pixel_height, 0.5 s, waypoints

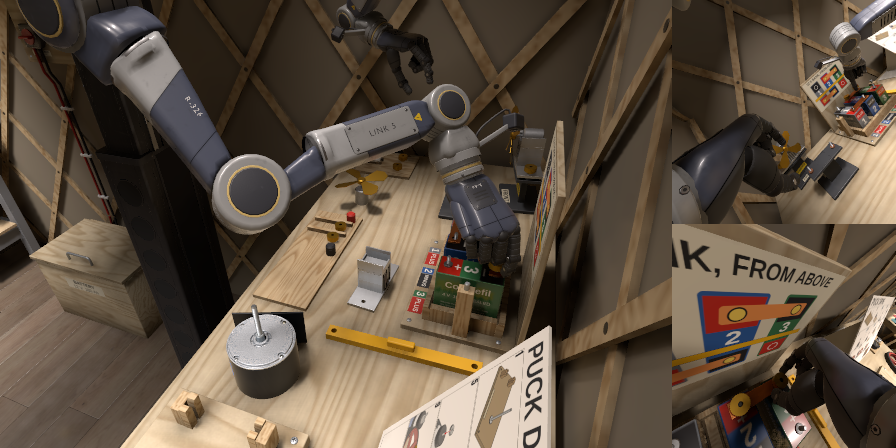R 221 440 515, 18 98 2, 26 -3 -96, 13, tips 15 28 124, 17 67 125, 7 45 63, -10 43 56, -22 42 51. L 166 313 980, 36 85 -37, -59 52 61, 31, tips 15 -15 125, 15 -78 125, 6 -43 74, -10 -41 66, -22 -39 59. Base. Camera 574, -3 57 82, 100 5 0

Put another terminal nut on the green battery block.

R497260134472382518501t500499500i500499500m500499503r500499502l501499500 L417083260500500500499t500501500i500500500m500499499r500500499l500500499 B500500500
